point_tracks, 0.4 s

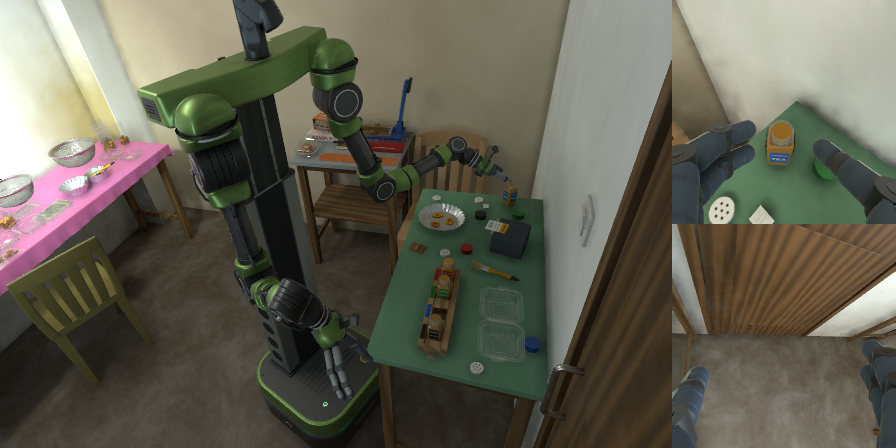R 48 337 955, 52 85 -2, -40 22 -89, 126, tips 0 -75 146, 12 74 147, -12 74 147. L 656 -189 1667, 82 25 51, 31 55 -78, 49, tips 0 34 145, 12 -32 147, -12 -32 147. Base. Camera 1091, -11 -79 -61
0: (328.5, 326.9, 0.958)
1: (367.0, 356.6, 1.020)
2: (343.8, 391.4, 0.890)
3: (0.000, -0.075, 0.146)
4: (0.012, 0.074, 0.147)
5: (-0.012, 0.074, 0.147)
10: (482.5, 164.9, 1.605)
11: (507.8, 178.8, 1.640)
12: (496.9, 170.8, 1.694)
13: (0.000, 0.034, 0.145)
14: (0.012, -0.032, 0.147)
15: (-0.012, -0.032, 0.147)
base: (0.000, 0.000, 0.000)

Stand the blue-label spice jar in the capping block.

0: (328.4, 327.0, 0.958)
1: (367.0, 356.7, 1.020)
2: (343.8, 391.5, 0.890)
10: (482.3, 170.7, 1.619)
11: (507.1, 184.1, 1.655)
12: (496.1, 175.9, 1.708)
14: (0.012, -0.032, 0.146)
